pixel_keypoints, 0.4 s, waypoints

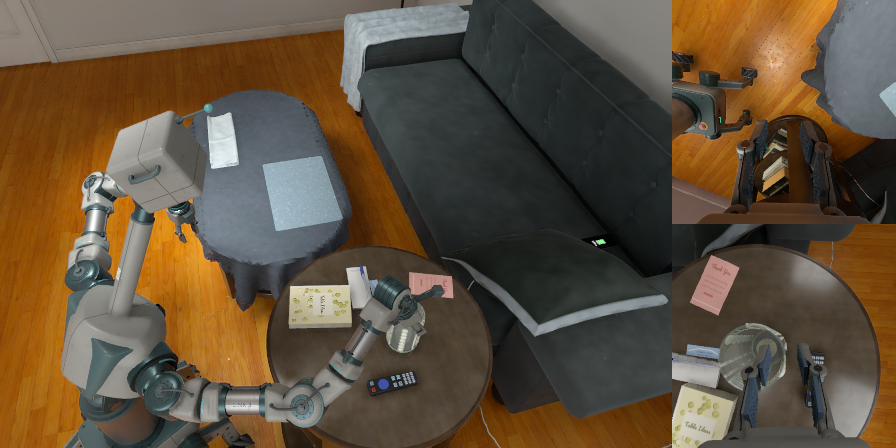R 214 265 1226, 39 48 78, 35 71 -61, 34. L -500 33 1566, -1 66 75, 60 -60 53, 42. Base. Camera 1521, 1 -66 -75

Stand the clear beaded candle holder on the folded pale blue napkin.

R566635520574646516582668521 L344477500 B500500500
